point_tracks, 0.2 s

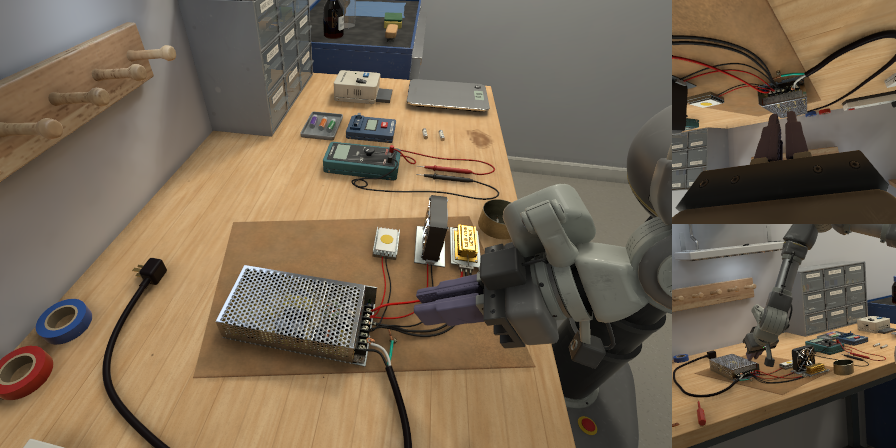R 109 95 421, -75 29 60, -30 66 -69, 11. Camera 1360, -1 -73 -69
0: (541.6, 285.9, 0.349)
1: (430.5, 294.3, 0.432)
2: (427.3, 316.4, 0.410)

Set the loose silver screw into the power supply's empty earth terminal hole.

0: (540.2, 287.6, 0.351)
1: (429.9, 295.8, 0.434)
2: (426.8, 318.0, 0.412)
